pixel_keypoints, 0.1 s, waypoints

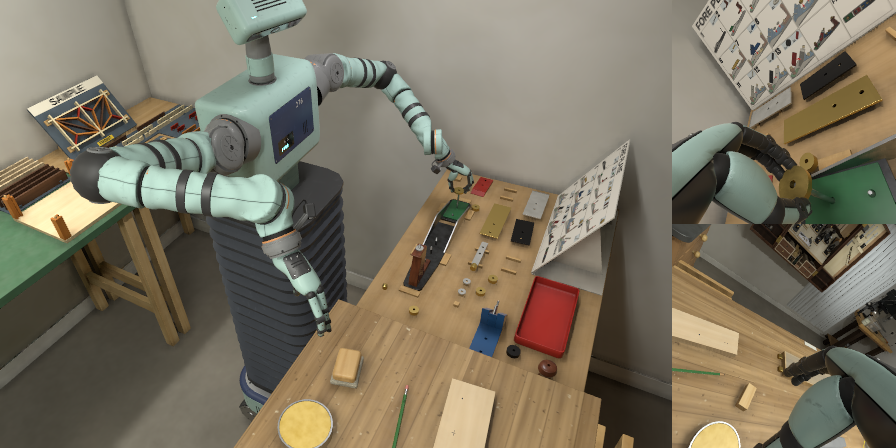R -44 146 869, 5 77 63, 52 52 -68, 81, tips 13 -10 103, 18 89 104, 3 90 105. L 408 -115 1679, 5 77 63, -100 4 3, 26, tips 13 -20 104, 20 -59 105, 6 -58 105. Base. Camera 1081, -5 -77 -63

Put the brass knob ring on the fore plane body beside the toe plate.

R468549500 L625403502616448502626449502t501489498i499508498m500505498 B500499500
